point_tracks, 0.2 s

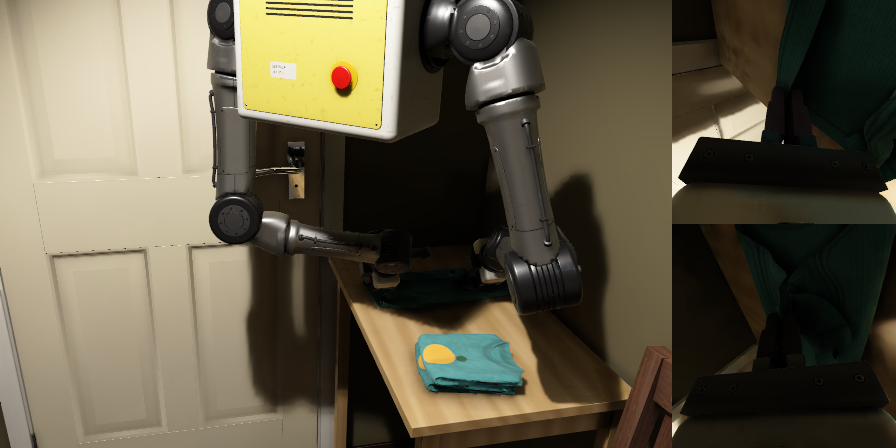R 326 112 1397, -17 37 91, 13 93 -35, 3. L 89 123 1386, -17 38 91, 14 92 -36, 5. Base. Camera 1438, 2 -93 -37
0: (496.0, 254.4, 1.287)
1: (473.5, 266.0, 1.401)
2: (475.6, 275.6, 1.393)
10: (386.5, 259.2, 1.277)
11: (374.5, 281.1, 1.382)
12: (372.7, 271.0, 1.391)
base: (0.000, 0.000, 0.000)

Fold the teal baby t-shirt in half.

0: (496.3, 256.9, 1.287)
1: (473.6, 267.4, 1.401)
2: (475.9, 278.1, 1.392)
10: (386.8, 260.4, 1.276)
11: (374.6, 282.1, 1.381)
12: (372.8, 271.2, 1.390)
